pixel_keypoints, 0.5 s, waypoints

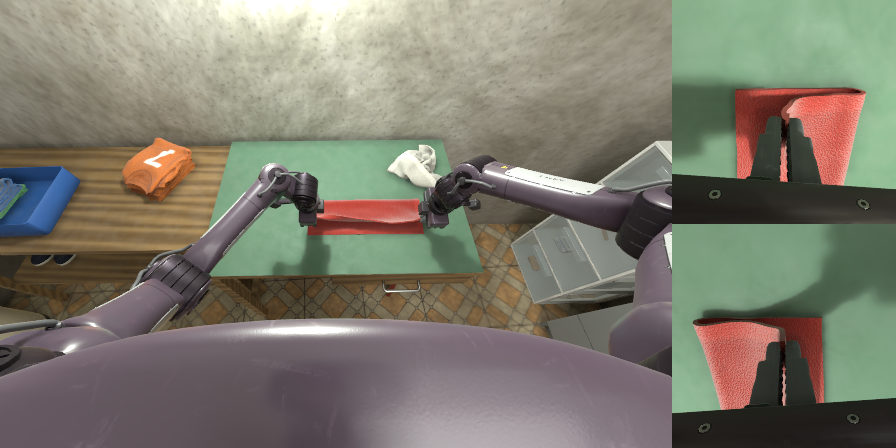R 286 -18 811, 0 28 96, 0 96 -28, 3. L -80 -23 814, 0 29 96, 0 -96 29, 5. Base. Head 0 60. Camera 759, 0 -50 -87

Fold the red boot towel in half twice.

R599474522584491519586504512 L472473523475488519475502513 E500500
